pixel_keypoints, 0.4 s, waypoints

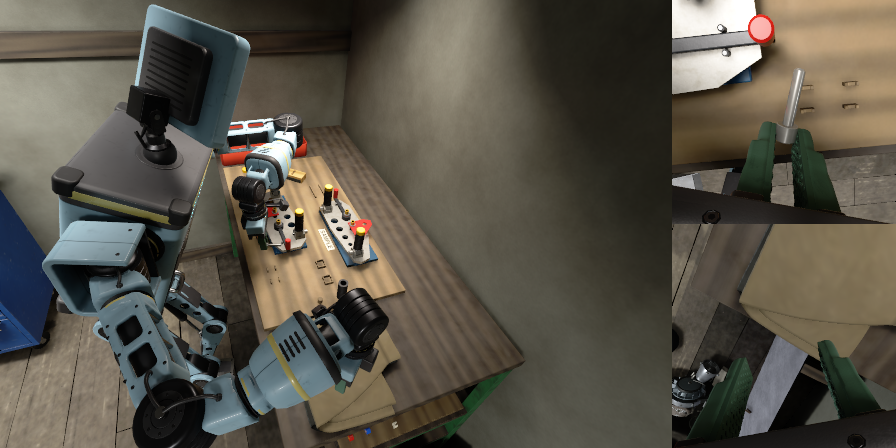R 23 306 712, -8 74 67, 45 -57 69, 52. L -225 61 1089, 6 74 67, 5 67 -74, 14. Base. Camera 903, 9 -74 -67

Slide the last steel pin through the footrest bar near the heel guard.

R517675500502745500517699500 L430445544433496539437491528 B500500500
